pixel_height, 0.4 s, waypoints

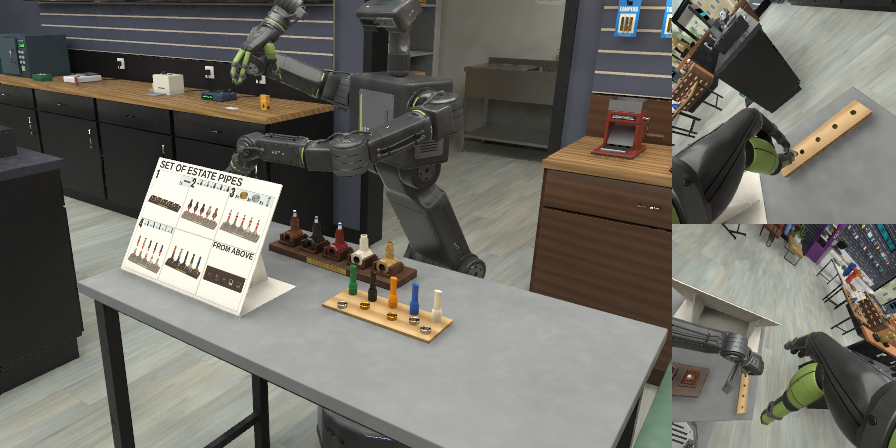R -207 194 1715, 0 100 0, -83 0 -55, 96, tips 15 -12 123, 21 106 124, 4 106 125, -13 107 122, -28 104 102. L -292 549 1677, -1 100 -1, 79 0 -62, 0, tips 15 -38 125, 16 -57 126, 7 -43 69, -10 -41 61, -22 -40 56. Base. Camera 642, 0 34 94, 100 -1 0

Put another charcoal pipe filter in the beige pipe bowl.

R258078448500500500500 L274200138495543490500t500494498i501506498m500500500r500500500l500500500 B500500500
